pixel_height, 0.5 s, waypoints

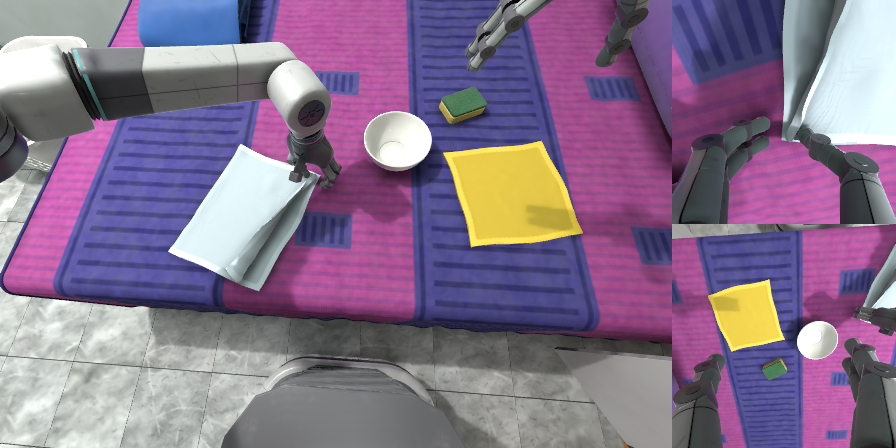R 231 248 300, 0 100 0, -100 0 7, 126, tips 0 -75 146, 12 74 147, -12 74 147. L -67 569 326, -1 100 0, -93 -1 38, 30, tips 0 24 145, 12 -23 146, -12 -23 146. Camera 599, -3 94 34, 100 4 0

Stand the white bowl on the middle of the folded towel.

R541052350 L327169079500500500498t500500500i500501500m500500500
